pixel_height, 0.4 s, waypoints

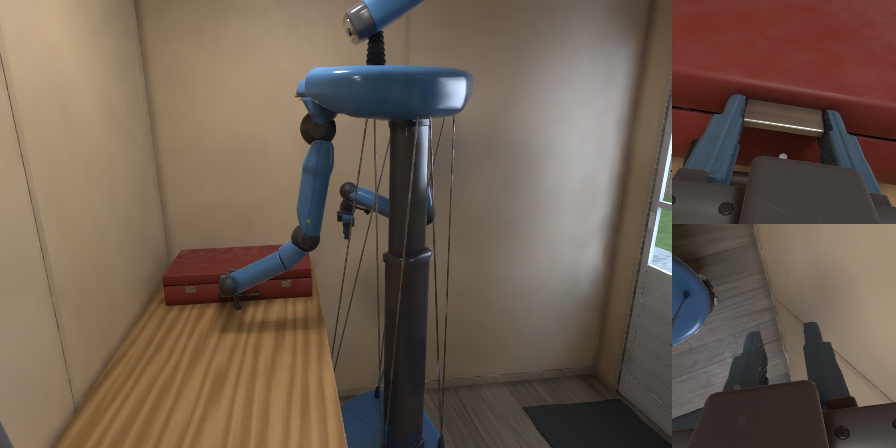R 37 574 1871, -3 94 35, -9 -35 93, 31. L -404 676 1625, -9 27 96, 100 0 10, 60. Base. Camera 785, -1 27 96, 100 2 0

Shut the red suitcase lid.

R346233211500500500500 L236279103500501500490 B500500500
